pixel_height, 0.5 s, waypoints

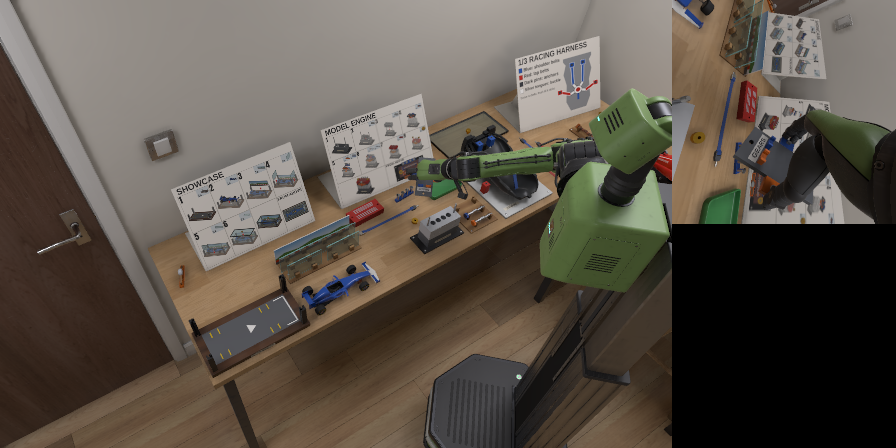R 297 1253 1245, 7 78 63, -99 -1 13, 86, tips 15 -1 124, 24 100 125, 7 100 125, -10 43 56. Base. Camera 1447, 0 77 64, 100 0 0

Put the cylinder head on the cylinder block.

R435188192468550521485t502539496i499480502m500480499r500500500 B500500500
